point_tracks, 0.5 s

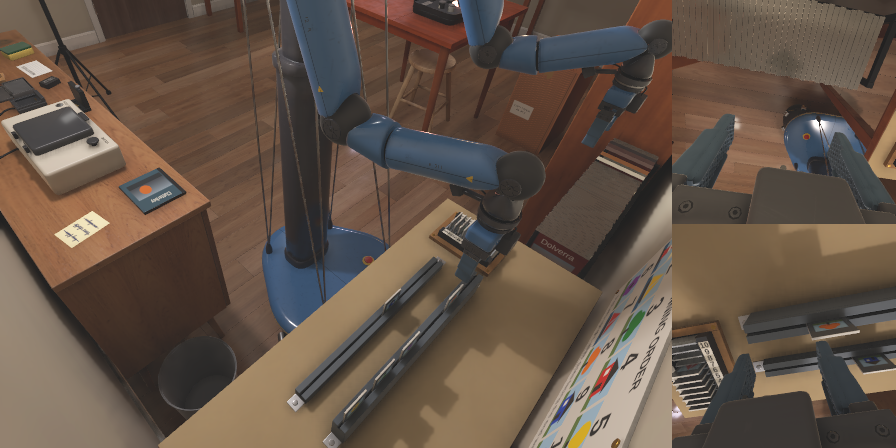R 266 77 778, -5 67 74, -69 51 -51, 62. L 642 -224 984, -5 68 73, -69 50 -52, 94. Base. Camera 739, 5 -68 -73
0: (493.6, 220.7, 0.690)
1: (483.2, 251.0, 0.799)
2: (461.1, 274.8, 0.757)
10: (625.6, 85.9, 0.896)
11: (588.4, 140.6, 0.955)
12: (605.1, 122.8, 1.014)
base: (0.000, 0.000, 0.000)

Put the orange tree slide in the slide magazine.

0: (482.2, 245.5, 0.662)
1: (472.9, 273.8, 0.771)
2: (449.4, 299.7, 0.729)
10: (625.6, 86.0, 0.896)
11: (588.4, 140.7, 0.955)
12: (605.1, 122.8, 1.014)
